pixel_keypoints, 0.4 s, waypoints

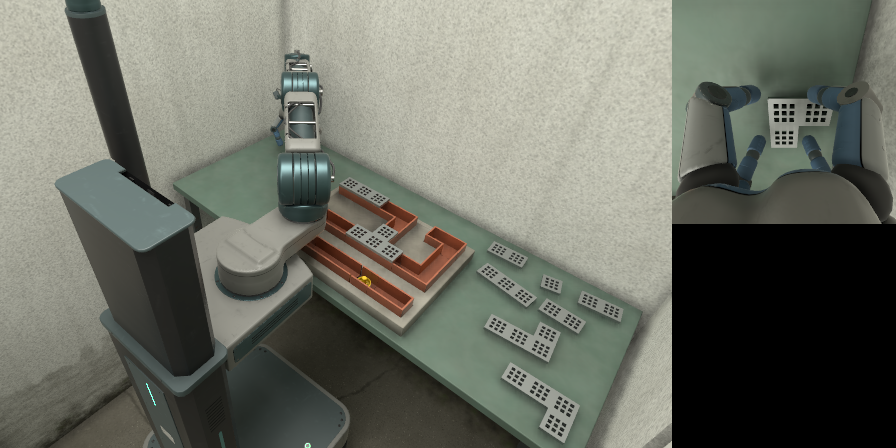R -134 -277 1538, -6 75 66, 100 3 5, 87, tips 0 -53 158, 53 0 157, 0 53 157, -53 0 158. Base. Camera 857, 6 -75 -66

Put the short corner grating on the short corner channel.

R460337510443383510476387510t500500500i500500501m500501501r500500500 B500500500
